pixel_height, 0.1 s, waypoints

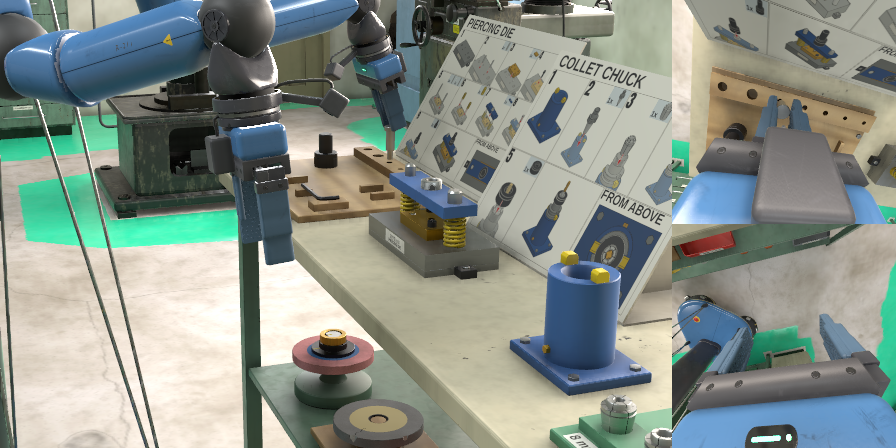R -72 349 1098, 11 99 -6, 30 -9 -95, 94. L 101 397 1943, 29 95 13, 41 0 -91, 21. Base. Camera 489, 0 29 96, 100 0 0

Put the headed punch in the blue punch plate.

R265240139 L394108117501501499479 B500500500
